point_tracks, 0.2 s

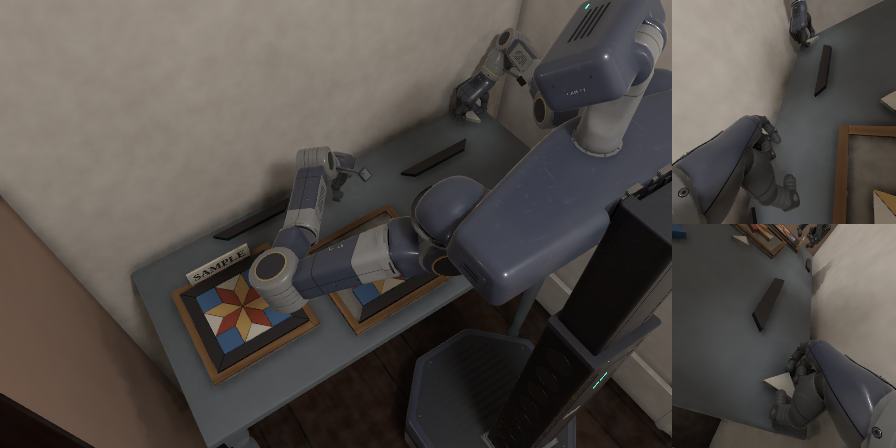R 395 -314 1595, 7 59 81, -92 36 -18, 17, tips 17 25 106, 17 69 107, 6 43 70, -10 40 62, -21 40 56. L 23 -93 1363, 8 59 81, -33 78 -53, 33, tips 16 -14 108, 16 -80 110, 6 -43 74, -10 -40 66, -22 -39 59. Base. Camera 1133, -8 -59 -81
0: (474.3, 84.6, 1.498)
1: (474.1, 114.8, 1.598)
2: (463.2, 118.8, 1.591)
3: (0.017, 0.025, 0.106)
4: (0.017, 0.069, 0.107)
5: (0.006, 0.043, 0.070)
6: (-0.010, 0.040, 0.062)
7: (-0.021, 0.040, 0.056)
10: (340.8, 153.4, 1.266)
11: (340.7, 194.0, 1.349)
12: (347.3, 178.4, 1.377)
13: (0.016, -0.014, 0.108)
14: (0.016, -0.080, 0.110)
15: (0.006, -0.043, 0.074)
16: (-0.010, -0.040, 0.066)
17: (-0.022, -0.039, 0.059)
base: (0.000, 0.000, 0.000)

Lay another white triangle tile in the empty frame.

0: (474.5, 83.4, 1.495)
1: (472.1, 114.6, 1.593)
2: (465.6, 117.0, 1.589)
3: (0.017, 0.032, 0.104)
4: (0.018, 0.062, 0.105)
5: (0.006, 0.043, 0.067)
6: (-0.010, 0.040, 0.061)
7: (-0.021, 0.040, 0.055)
10: (340.8, 153.3, 1.266)
11: (340.6, 194.0, 1.349)
12: (347.3, 178.4, 1.377)
13: (0.015, -0.014, 0.108)
15: (0.006, -0.044, 0.074)
17: (-0.021, -0.039, 0.059)
